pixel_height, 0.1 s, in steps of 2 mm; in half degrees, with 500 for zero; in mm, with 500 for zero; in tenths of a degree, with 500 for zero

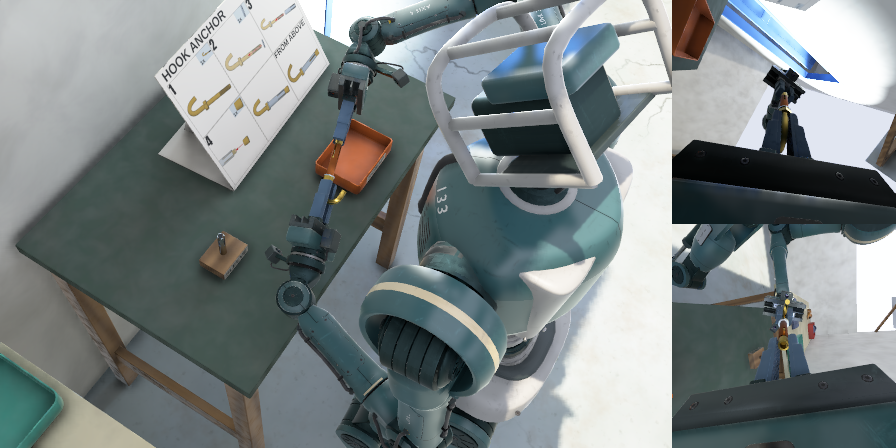R 66 1022 810, -24 29 -93, -5 -96 -28, 14. L 45 1051 713, 24 -29 93, -44 -88 -16, 9. Base. Camera 2043, 5 85 52, 100 -6 0

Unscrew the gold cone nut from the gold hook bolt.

R339135510513484550486 L326187497486515450491
